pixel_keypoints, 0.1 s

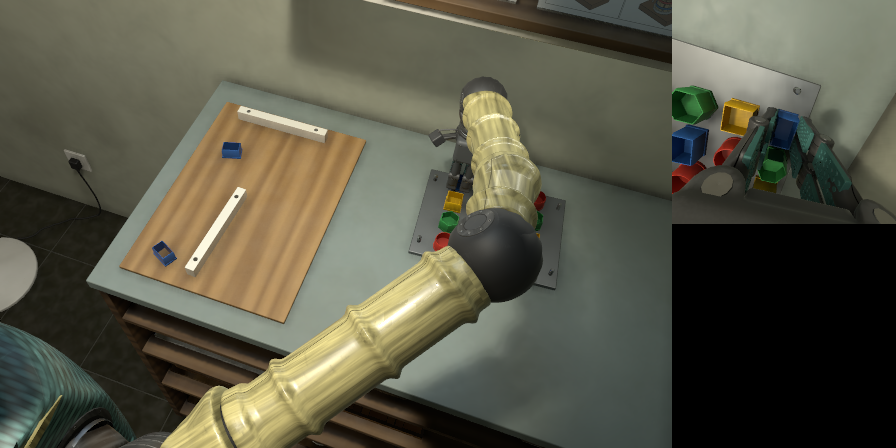R 271 -102 1352, -1 56 83, 29 -79 54, 28. Base. Camera 1091, 1 -57 -82

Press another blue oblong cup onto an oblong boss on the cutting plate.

R633371499620443497625412502
